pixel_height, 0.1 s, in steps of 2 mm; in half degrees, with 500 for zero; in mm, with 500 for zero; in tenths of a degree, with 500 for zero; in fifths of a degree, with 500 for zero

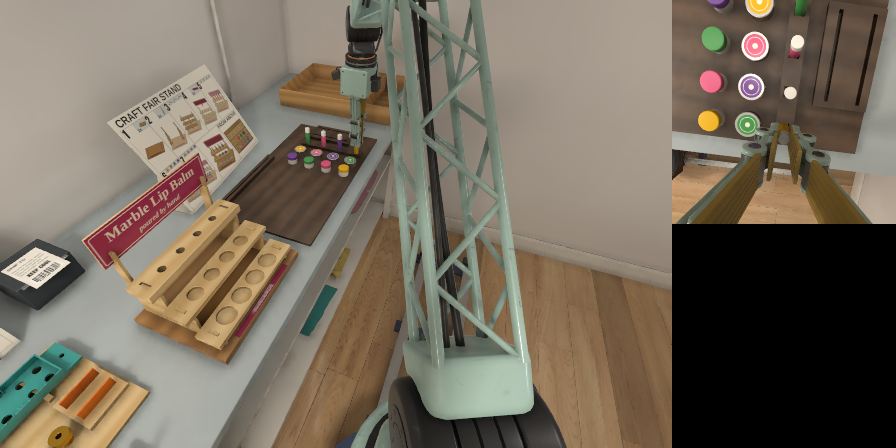R 71 567 1001, 0 100 0, 39 0 92, 14. Base. Head -38 44. Camera 1443, 0 70 72, 100 0 0

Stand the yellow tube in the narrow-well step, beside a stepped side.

R356136441500500500486 B500500500
